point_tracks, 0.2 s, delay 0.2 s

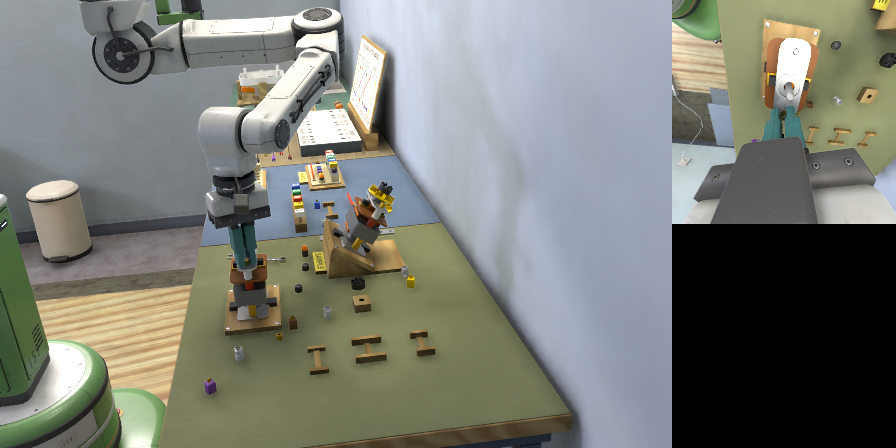R -157 57 1075, 7 92 40, 90 -23 37, 9. Base. Camera 608, -6 -91 -40
0: (235.2, 191.2, 1.028)
1: (236.2, 258.1, 1.070)
2: (252.3, 254.0, 1.081)
base: (0.000, 0.000, 0.000)

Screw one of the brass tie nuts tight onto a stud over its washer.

0: (235.5, 191.0, 1.029)
1: (238.6, 256.3, 1.076)
2: (250.1, 255.4, 1.077)
